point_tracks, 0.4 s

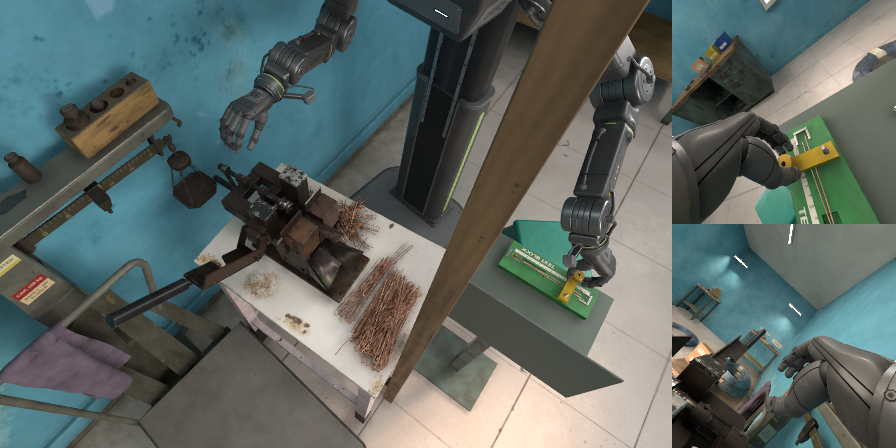R -189 -160 835, -33 87 37, -40 22 -89, 35, tips 12 15 105, 18 63 106, 3 63 105, -10 64 102, -23 65 92. L 535 119 893, -8 48 87, -91 -40 14, 21, tips 13 -22 105, 20 -55 106, 6 -56 105, -8 -34 55, -18 -32 50. Base. Camera 925, -2 -50 -87
0: (258.2, 87.1, 0.792)
1: (250.7, 144.4, 0.860)
2: (234.4, 145.7, 0.811)
3: (0.012, 0.015, 0.105)
4: (0.018, 0.063, 0.106)
5: (0.003, 0.063, 0.105)
6: (-0.010, 0.064, 0.102)
7: (-0.023, 0.065, 0.092)
10: (615.6, 254.3, 0.789)
11: (569.2, 273.2, 0.896)
12: (587.7, 281.0, 0.891)
13: (0.013, -0.022, 0.105)
14: (0.020, -0.055, 0.106)
15: (0.006, -0.056, 0.105)
16: (-0.008, -0.034, 0.055)
17: (-0.018, -0.032, 0.050)
base: (0.000, 0.000, 0.000)

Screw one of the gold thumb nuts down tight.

0: (258.4, 87.5, 0.791)
1: (250.9, 144.7, 0.860)
2: (234.5, 146.1, 0.810)
3: (0.012, 0.015, 0.104)
4: (0.018, 0.064, 0.105)
6: (-0.010, 0.063, 0.102)
10: (615.0, 252.3, 0.794)
11: (573.1, 273.7, 0.899)
12: (582.6, 275.9, 0.899)
13: (0.014, -0.041, 0.099)
14: (0.019, -0.045, 0.102)
15: (0.005, -0.046, 0.102)
16: (-0.008, -0.034, 0.052)
17: (-0.017, -0.032, 0.047)
